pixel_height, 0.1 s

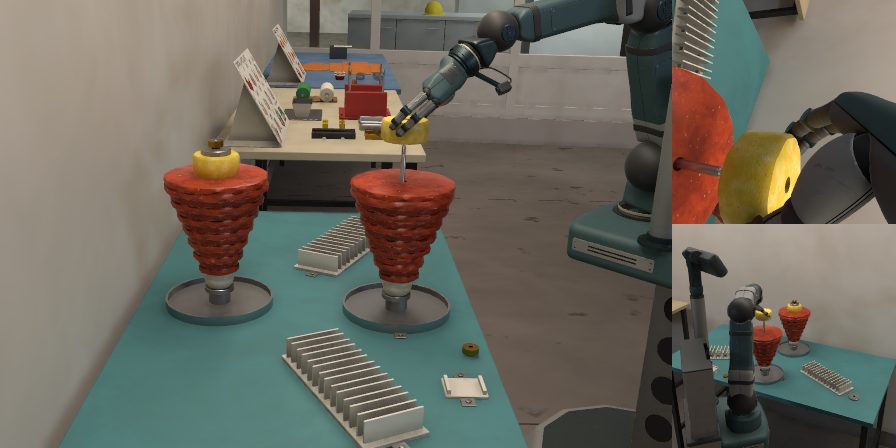R 142 283 1458, -59 76 29, -44 0 -90, 77, tips 15 2 125, 22 93 126, 4 94 125. Base. Camera 665, 1 31 95, 100 -2 0

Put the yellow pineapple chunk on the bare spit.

R408125378498501501485t499516500i499490501m500494500 B500500500
